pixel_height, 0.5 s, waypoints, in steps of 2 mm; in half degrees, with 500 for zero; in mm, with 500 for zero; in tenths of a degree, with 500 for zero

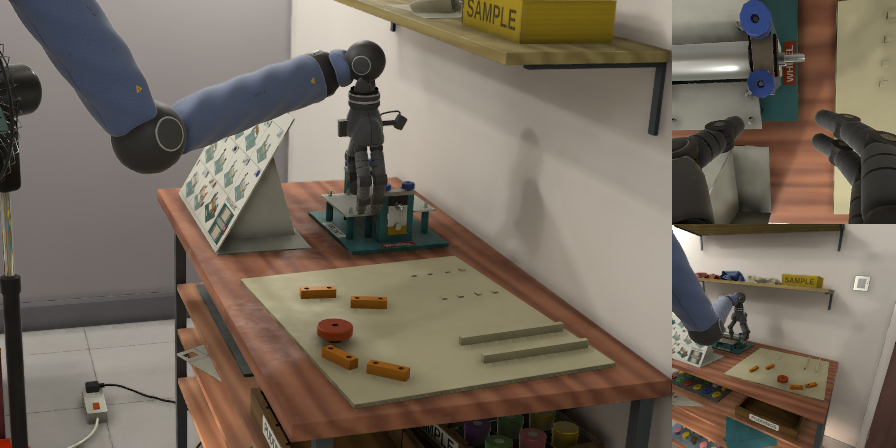R 72 586 2042, 3 100 6, 24 5 -97, 80, tips 0 -58 177, 15 45 178, -15 46 178. Base. Camera 1464, 1 30 95, 100 -4 0

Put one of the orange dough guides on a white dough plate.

R370214430498505499461t500521500i500482500m500481500 B500500500
